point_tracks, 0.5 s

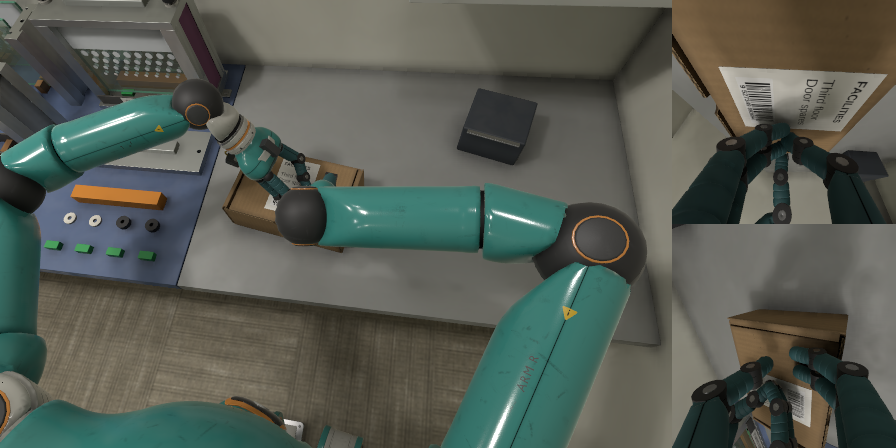R -16 -33 718, 9 -10 99, -22 97 12, 18, tips 0 -20 145, 12 14 144, -12 17 146. L -58 -65 734, 62 47 63, 31 -88 36, 0, tips 0 6 144, 12 -2 145, -12 -3 146. Base. Camera 1505, -8 -42 -90
0: (316.8, 208.9, 0.599)
1: (328.5, 194.2, 0.716)
2: (323.8, 215.0, 0.721)
3: (0.000, -0.020, 0.145)
4: (0.012, 0.014, 0.144)
5: (-0.012, 0.017, 0.146)
10: (255.0, 149.3, 0.659)
11: (305.4, 183.2, 0.738)
12: (301.8, 192.4, 0.731)
13: (0.000, 0.006, 0.144)
14: (0.012, -0.002, 0.145)
15: (-0.012, -0.003, 0.146)
base: (0.000, 0.000, 0.000)

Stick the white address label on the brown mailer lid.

0: (318.4, 210.1, 0.609)
1: (330.6, 191.4, 0.724)
2: (324.3, 219.6, 0.731)
4: (0.012, 0.036, 0.150)
5: (-0.012, 0.024, 0.148)
10: (231.0, 160.0, 0.657)
11: (283.9, 193.3, 0.736)
12: (280.0, 202.6, 0.729)
13: (0.000, 0.003, 0.144)
14: (0.012, -0.004, 0.146)
15: (-0.012, -0.002, 0.146)
